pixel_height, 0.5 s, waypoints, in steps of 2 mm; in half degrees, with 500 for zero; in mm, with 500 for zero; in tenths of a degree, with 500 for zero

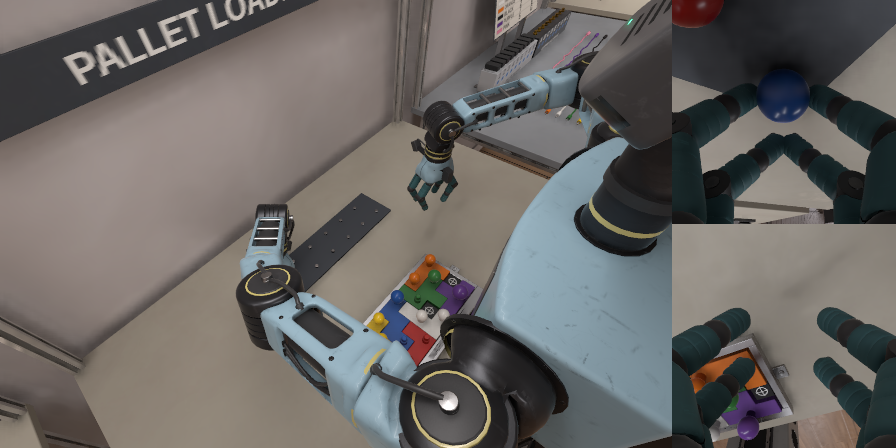R 190 642 621, 1 100 0, 90 0 44, 40, tips 19 -28 131, 19 28 131, -19 28 131, -19 -28 131. L -208 756 408, -10 91 -41, 97 0 -24, 26, tips 18 21 131, 19 -22 131, -19 -5 130, -19 6 130. Base. Camera 1651, -6 76 65, 100 8 0

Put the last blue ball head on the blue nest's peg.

R429196505500500500501t500500500i500500500m500500500r500500500 L293293478500473500485t500490497i500516494m500513493r500488494 B500500500
